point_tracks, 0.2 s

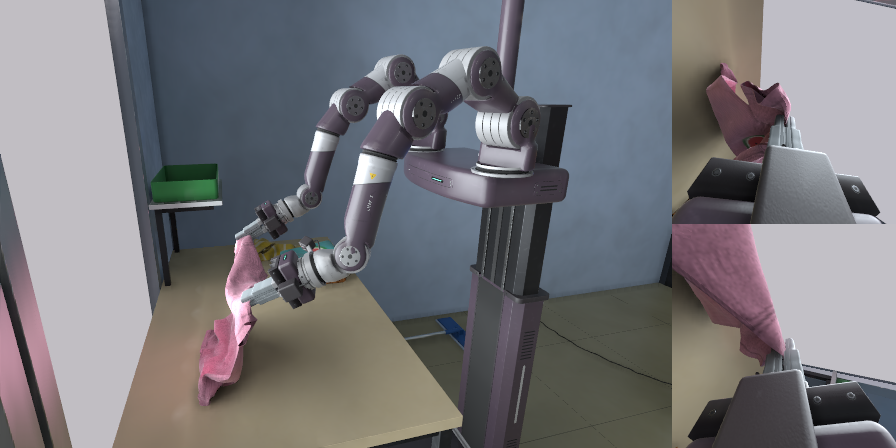R -263 39 1137, -84 53 -8, -47 -80 -38, 6. L -169 144 797, -89 41 19, -45 -80 -39, 3. Base. Camera 639, 0 -95 -30
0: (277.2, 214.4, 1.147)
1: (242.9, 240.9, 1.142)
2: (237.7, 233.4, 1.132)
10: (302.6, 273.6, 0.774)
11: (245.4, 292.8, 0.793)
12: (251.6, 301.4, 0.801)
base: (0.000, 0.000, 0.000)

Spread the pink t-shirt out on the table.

0: (285.4, 219.1, 1.157)
1: (253.8, 247.7, 1.156)
2: (248.2, 241.1, 1.146)
10: (314.4, 280.6, 0.782)
11: (260.6, 302.9, 0.807)
12: (266.5, 309.7, 0.815)
